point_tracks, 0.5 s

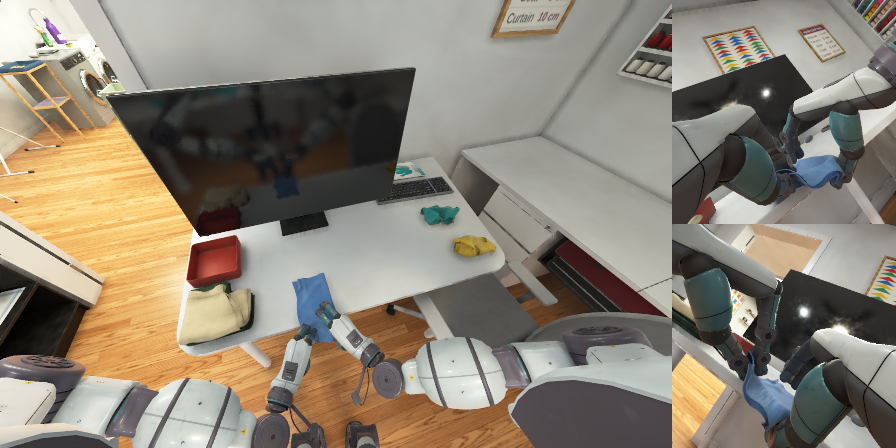R -32 327 755, -49 4 87, -45 -87 -21, 61, tips 21 17 153, 30 99 155, 6 98 155. L -83 348 708, 15 -10 98, -14 98 13, 0, tips 22 -46 154, 32 -63 155, 9 -58 154. Base. Head -5 48. Camera 1073, 0 -67 -74
0: (344.3, 333.8, 0.651)
1: (330.8, 329.3, 0.763)
2: (319.9, 310.5, 0.746)
3: (0.021, 0.017, 0.153)
4: (0.030, 0.099, 0.155)
5: (0.006, 0.098, 0.155)
10: (297.0, 359.7, 0.590)
11: (308.5, 335.8, 0.710)
12: (309.3, 330.0, 0.707)
13: (0.022, -0.046, 0.154)
14: (0.032, -0.063, 0.155)
15: (0.009, -0.058, 0.154)
base: (0.000, 0.000, 0.000)
head: (-0.086, 0.836)

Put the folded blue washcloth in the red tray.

0: (349.0, 336.0, 0.633)
1: (333.3, 329.1, 0.744)
2: (324.5, 314.0, 0.730)
3: (0.021, 0.024, 0.153)
4: (0.030, 0.088, 0.155)
5: (0.006, 0.088, 0.155)
10: (296.9, 359.6, 0.590)
11: (308.5, 335.8, 0.710)
12: (309.3, 329.9, 0.707)
13: (0.026, -0.084, 0.137)
14: (0.028, -0.037, 0.143)
15: (0.007, -0.049, 0.148)
